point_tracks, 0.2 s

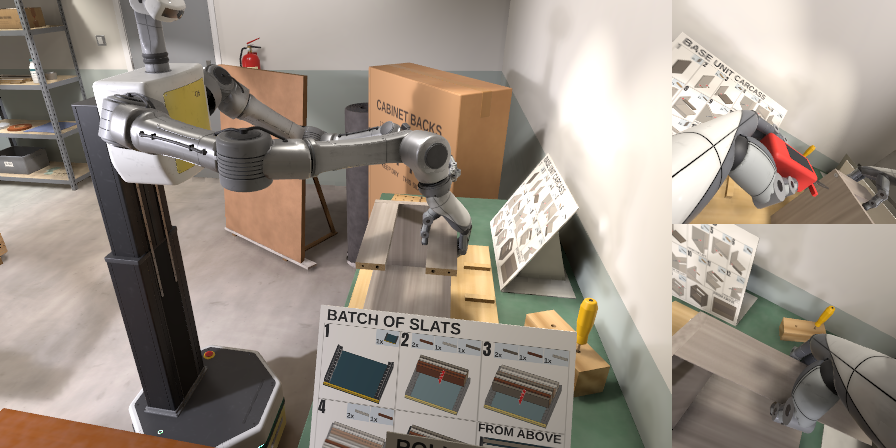R 223 45 1053, -26 72 64, 91 41 -9, 30, tips 15 26 133, 25 78 133, 6 67 133, -11 75 130. L 294 -138 1355, -15 62 -77, -99 -4 16, 35, tips 15 -27 133, 26 -78 136, 6 -78 136, -11 -64 129. Base. Camera 1509, -3 -89 -45
0: (459.3, 202.6, 0.976)
1: (425.4, 238.7, 1.055)
2: (446.5, 248.1, 1.050)
3: (0.015, 0.026, 0.133)
4: (0.025, 0.078, 0.133)
5: (0.006, 0.067, 0.133)
6: (-0.011, 0.075, 0.130)
10: (437.8, 153.2, 1.448)
11: (428.5, 174.4, 1.360)
12: (448.2, 174.9, 1.351)
13: (0.015, -0.027, 0.133)
14: (0.026, -0.078, 0.136)
15: (0.006, -0.078, 0.136)
16: (-0.011, -0.064, 0.129)
base: (0.000, 0.000, 0.000)

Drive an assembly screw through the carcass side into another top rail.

0: (458.8, 201.6, 0.975)
1: (425.1, 238.1, 1.054)
2: (446.9, 247.6, 1.049)
3: (0.014, 0.024, 0.133)
4: (0.024, 0.080, 0.134)
5: (0.006, 0.072, 0.133)
6: (-0.011, 0.078, 0.130)
10: (437.6, 152.9, 1.448)
11: (430.9, 174.0, 1.359)
12: (445.3, 174.4, 1.352)
13: (0.025, -0.077, 0.108)
14: (0.022, -0.045, 0.124)
15: (0.006, -0.056, 0.127)
16: (-0.011, -0.065, 0.130)
